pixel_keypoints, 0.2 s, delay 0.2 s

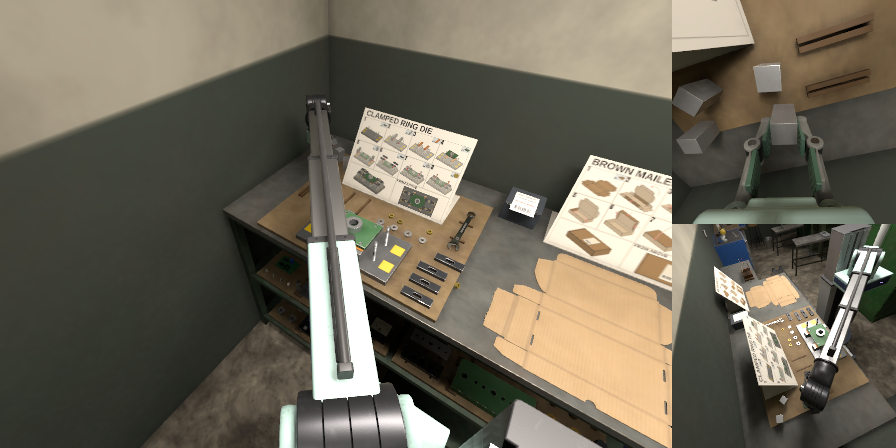R -68 -252 1263, 0 72 69, -75 46 -48, 29. Base. Camera 792, 0 -72 -70

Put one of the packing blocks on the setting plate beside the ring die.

R472379420478419425470426427 B500500500
